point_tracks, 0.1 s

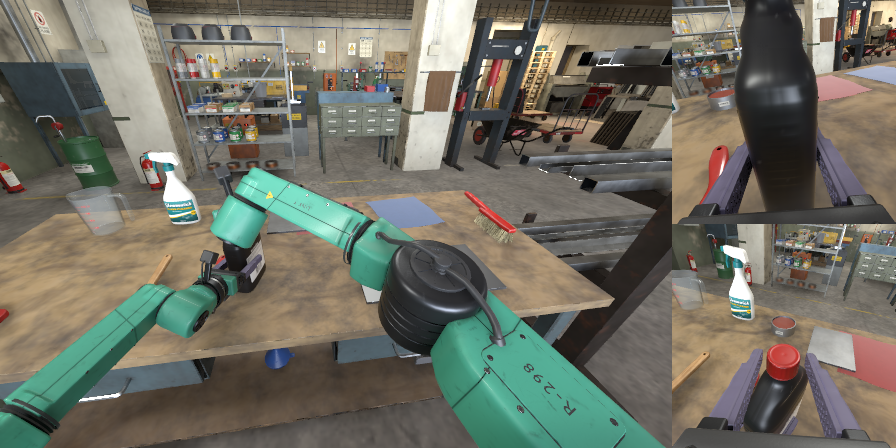R -238 -29 604, -38 -12 92, 91 -22 35, 50. L -241 91 681, 16 -33 93, 99 9 -14, 57. Camera 513, 0 -85 -52
0: (236.6, 215.4, 0.495)
1: (219.6, 213.7, 0.592)
2: (250.4, 207.7, 0.617)
10: (219.0, 281.1, 0.569)
11: (258.6, 258.3, 0.675)
12: (231.8, 255.3, 0.686)

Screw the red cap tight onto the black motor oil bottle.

0: (246.3, 212.5, 0.502)
1: (220.0, 214.2, 0.588)
2: (250.0, 206.3, 0.621)
10: (219.3, 280.8, 0.569)
11: (257.0, 258.0, 0.676)
12: (233.7, 255.5, 0.685)
